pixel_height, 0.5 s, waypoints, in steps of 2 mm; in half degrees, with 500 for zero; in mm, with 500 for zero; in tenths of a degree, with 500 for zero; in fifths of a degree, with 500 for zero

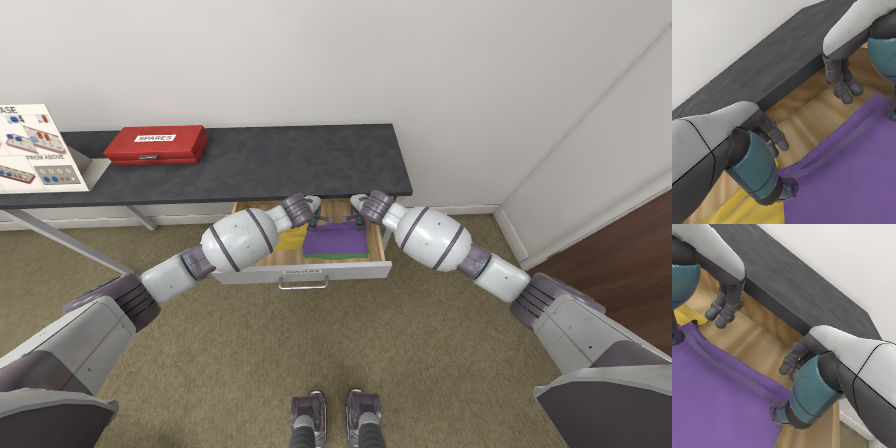R 85 757 528, 0 100 0, -14 0 99, 48, tips 21 24 153, 30 92 155, 6 92 154. L -85 758 522, 0 100 1, -7 1 -100, 47, tips 21 -24 153, 30 -92 154, 6 -91 155. Base. Head -2 56. Camera 1478, 0 83 56, 100 0 0

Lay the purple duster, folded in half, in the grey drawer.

R359211389500500500501t500500500i500500500m500502501 L309213388500500501502t500500500i500500500m500496499 B500500500 E500500
